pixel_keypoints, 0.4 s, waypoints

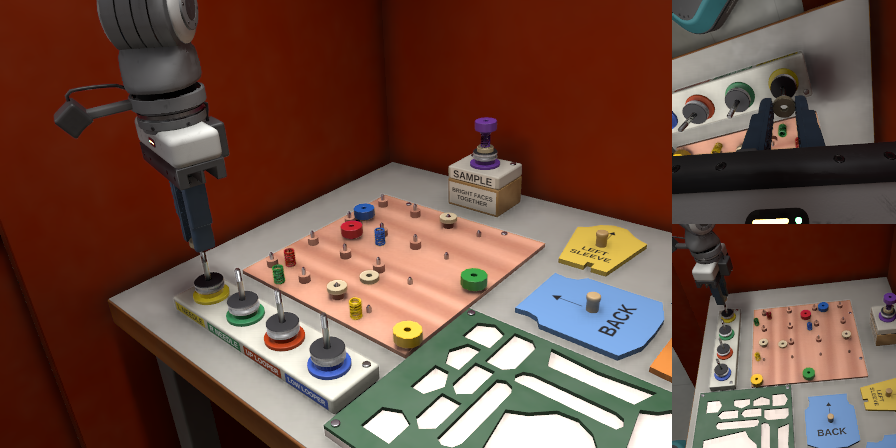R -145 10 632, 9 89 45, -54 -34 77, 21. Base. Camera 368, -9 -89 -45

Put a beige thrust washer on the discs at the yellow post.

R339356504368527509358512497 B500500500
